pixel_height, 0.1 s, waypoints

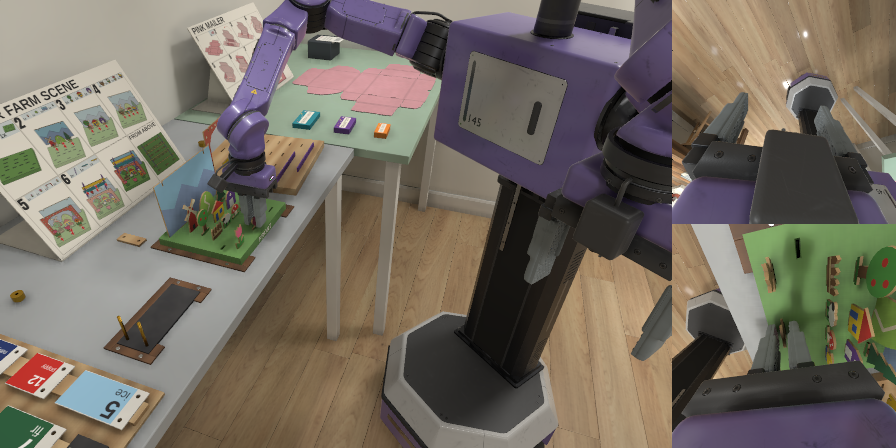R -169 554 772, 0 100 0, -94 0 33, 16. L 225 289 279, 0 100 0, -55 0 84, 94. Base. Camera 595, 0 59 81, 100 0 0

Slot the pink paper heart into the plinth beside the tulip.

R254216044500500500500 L588300306 B500500500
